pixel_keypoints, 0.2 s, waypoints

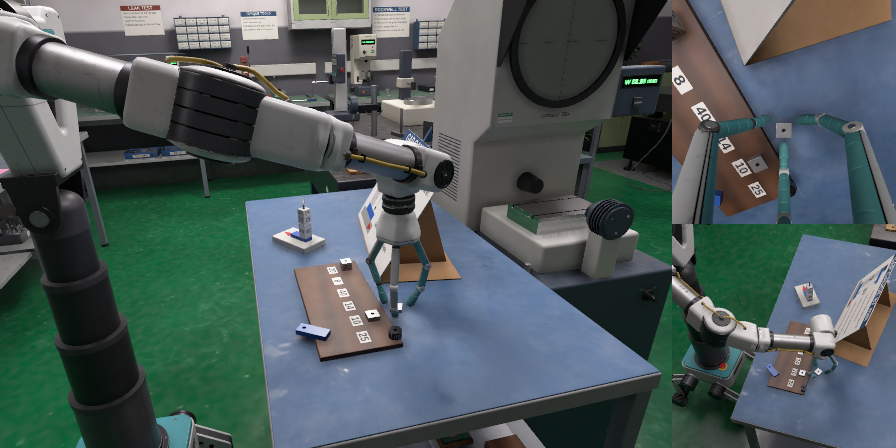R 122 161 875, 4 92 38, 73 24 -64, 44, tips 0 -29 199, 24 14 200, -24 14 200. Base. Camera 498, -3 -92 -38

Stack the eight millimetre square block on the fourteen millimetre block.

R560538501548611497570626504t500505500i495497500m504497500 B500500500
